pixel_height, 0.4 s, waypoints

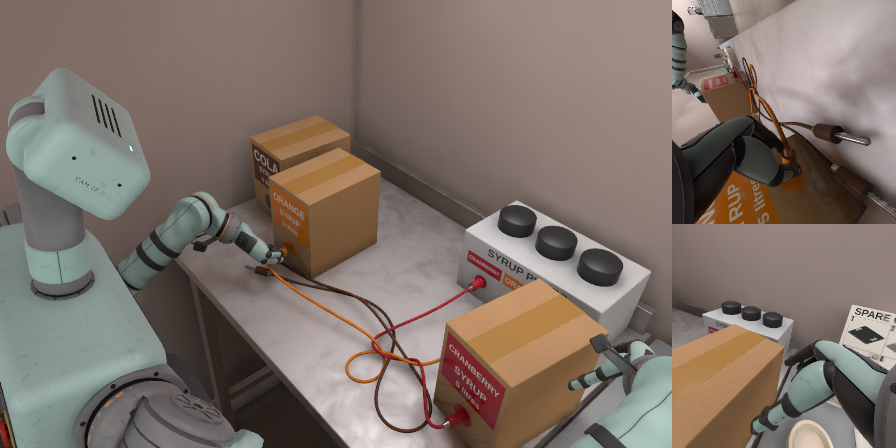R 357 619 500, -37 81 45, 78 1 63, 54, tips 13 -5 105, 13 85 105, 6 37 62. L -124 775 938, 57 58 58, -65 -12 75, 4, tips 14 -28 104, 14 -51 105, 5 -38 53. Base. Camera 828, 0 60 80, 100 0 0

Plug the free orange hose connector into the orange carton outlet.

R594367209500500500499t500500500i500500500m500500500 L284249053500500500496t504467483i506532481m500500500 B500500500
